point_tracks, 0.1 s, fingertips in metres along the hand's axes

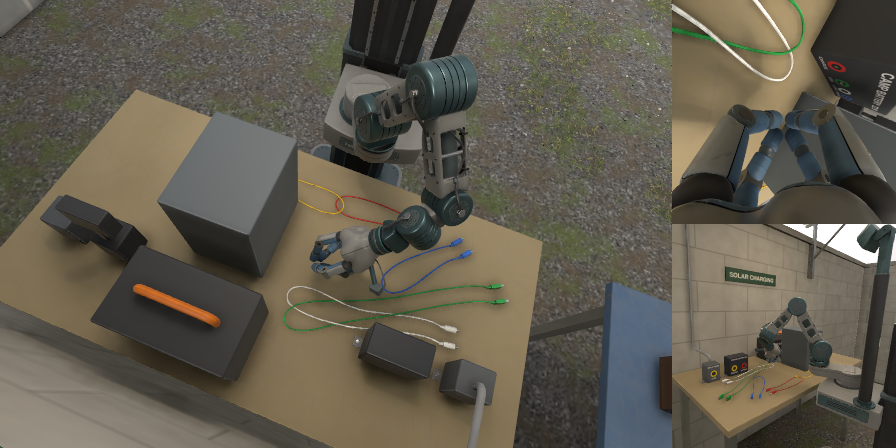R -38 90 886, -78 31 55, -57 -73 -39, 12, tips 0 -15 158, 15 0 157, 0 15 157, -15 0 157. Base. Camera 922, 9 -42 -90
0: (360.1, 246.6, 0.821)
1: (322.9, 265.2, 0.892)
2: (315.2, 256.0, 0.880)
3 thumb: (0.000, -0.015, 0.158)
4 index: (0.015, 0.000, 0.157)
5 middle: (0.000, 0.015, 0.157)
6 ring: (-0.015, 0.000, 0.157)
base: (0.000, 0.000, 0.000)

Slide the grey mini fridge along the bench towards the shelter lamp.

0: (349.8, 245.9, 0.833)
1: (310.7, 259.2, 0.903)
2: (305.1, 248.1, 0.893)
4 index: (0.016, 0.000, 0.157)
5 middle: (0.000, 0.016, 0.157)
6 ring: (-0.016, 0.000, 0.157)
